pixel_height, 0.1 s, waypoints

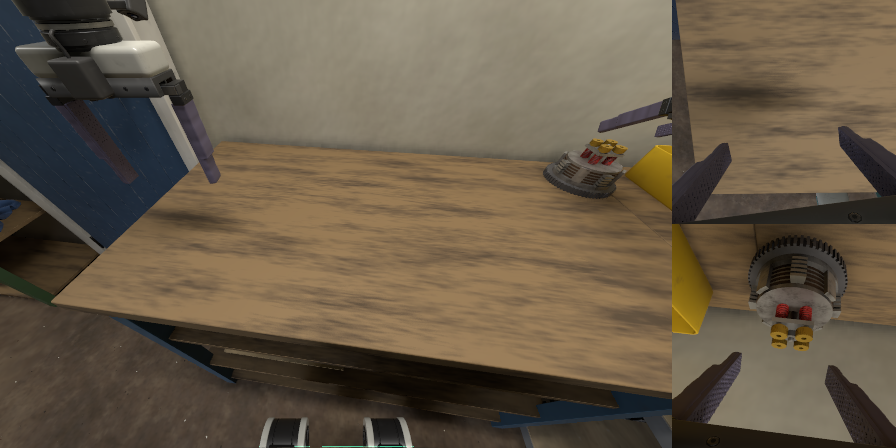R 659 206 495, 16 60 78, -98 -1 20, 100. L -270 203 312, 0 100 0, 100 0 0, 128. Base. Head 0 46. Camera 359, 0 72 70, 100 0 0

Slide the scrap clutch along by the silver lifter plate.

R607143106499500500488 L169173156 B500500501 E500499
